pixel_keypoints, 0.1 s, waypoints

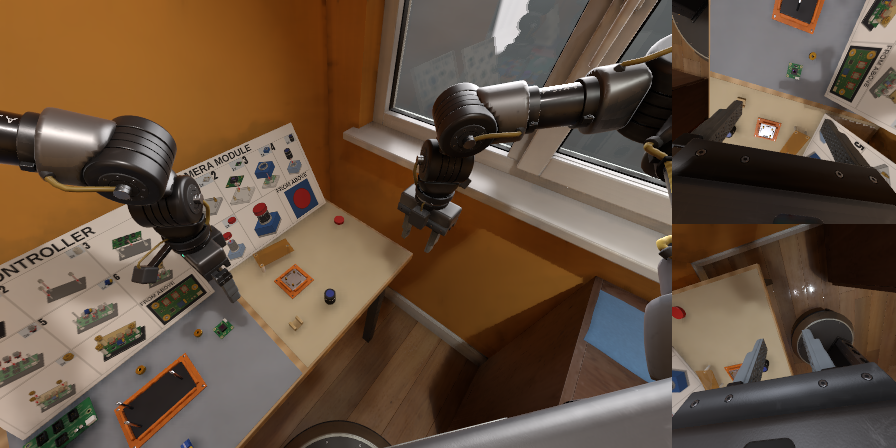R 186 35 607, 0 69 73, 71 51 -48, 50. L -243 110 536, 0 69 73, -78 -45 43, 110. Base. Camera 667, 0 -69 -73

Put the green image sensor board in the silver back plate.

R590479541565521534590546536 L362539547367567538403618541 B500500500
